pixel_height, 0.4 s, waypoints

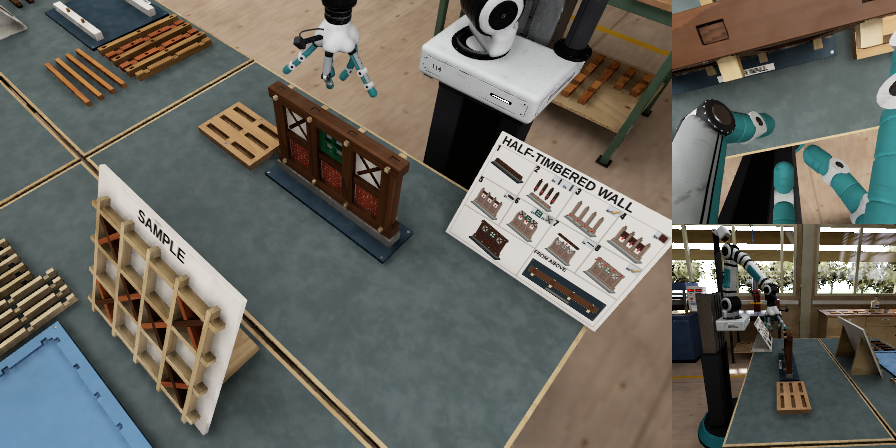R -11 685 946, -7 100 -5, 35 7 93, 35, tips 0 -26 145, 111 -36 131, 15 21 145, -15 20 145, -111 -36 131. Base. Camera 1007, -1 81 59, 100 1 0

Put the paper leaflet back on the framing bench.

R354103322507449504504t500498501i501499499m501502502r499502502l499499499 B500500500
